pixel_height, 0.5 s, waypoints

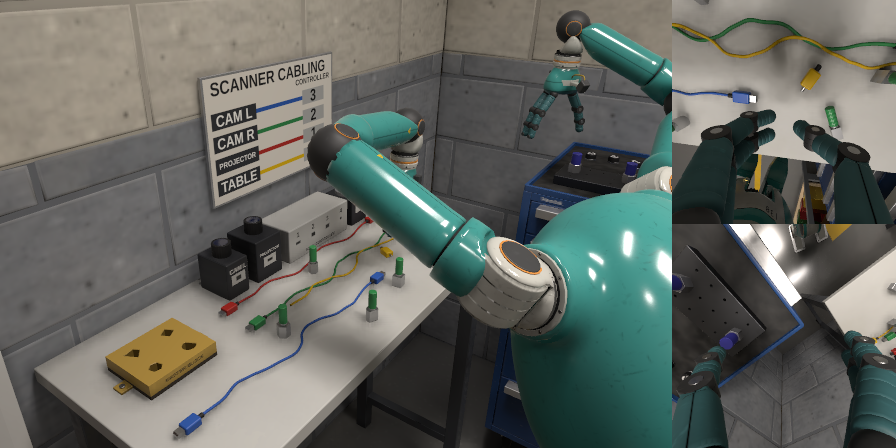R 534 368 1291, 0 100 0, -95 0 -31, 126, tips 0 -75 146, 12 74 147, -12 74 147. L 141 539 1083, -3 100 -6, 54 7 84, 19, tips 0 19 145, 12 -17 146, -12 -17 146. Base. Camera 634, 0 44 90, 100 0 0

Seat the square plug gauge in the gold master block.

R553128266t500500500i500500500m500500500 L418231060503456500503t500502500i500498500m500498500
